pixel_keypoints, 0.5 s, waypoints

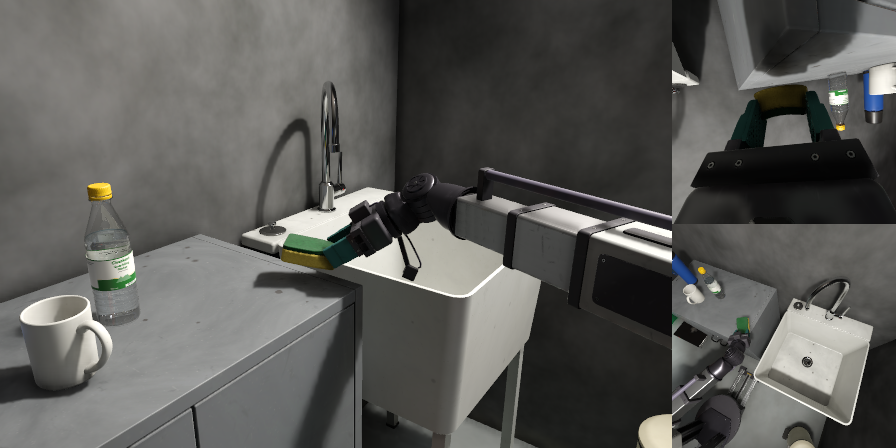R 0 46 942, -83 49 26, -11 32 -94, 51. Base. Camera 1309, -1 -95 -33

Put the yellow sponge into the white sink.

R585476573548516598534534618
